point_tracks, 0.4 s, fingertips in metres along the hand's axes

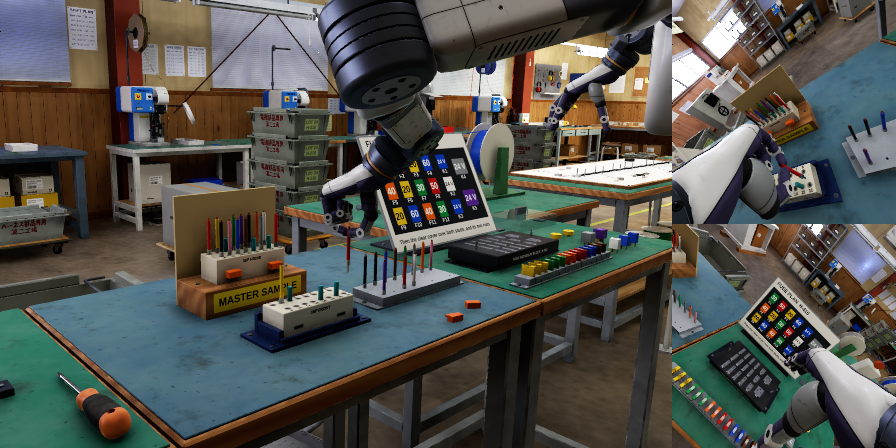R 546 -220 1363, -2 98 20, -80 -14 58, 96, tips 15 -12 123, 21 106 124, 4 106 125, -13 107 122, -28 104 102. L 17 25 1008, -9 97 25, 83 21 -52, 0, tips 17 -38 106, 19 -54 108, 7 -45 63, -10 -43 56, -22 -42 51. Base. Camera 372, 2 -98 -20
0: (583.5, 69.9, 1.338)
1: (605.5, 126.1, 1.329)
2: (552.0, 124.0, 1.396)
3 thumb: (0.015, -0.012, 0.123)
4 index: (0.021, 0.106, 0.124)
5 middle: (0.004, 0.106, 0.125)
6 ring: (-0.013, 0.107, 0.122)
7 little: (-0.028, 0.104, 0.102)
10: (352.3, 166.7, 0.978)
11: (350.5, 239.5, 1.003)
12: (340.4, 236.8, 1.013)
13 thumb: (0.017, -0.038, 0.106)
14 index: (0.019, -0.054, 0.108)
15 middle: (0.007, -0.045, 0.063)
16 ring: (-0.010, -0.043, 0.056)
17 little: (-0.022, -0.042, 0.051)
base: (0.000, 0.000, 0.000)

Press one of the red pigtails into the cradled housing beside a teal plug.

0: (583.4, 70.1, 1.339)
1: (605.5, 126.2, 1.330)
2: (551.9, 124.2, 1.397)
10: (348.2, 178.9, 0.975)
11: (346.5, 251.6, 0.999)
12: (336.4, 248.8, 1.010)
13 thumb: (0.018, -0.044, 0.103)
14 index: (0.020, -0.048, 0.105)
15 middle: (0.007, -0.044, 0.063)
16 ring: (-0.010, -0.044, 0.055)
17 little: (-0.021, -0.042, 0.051)
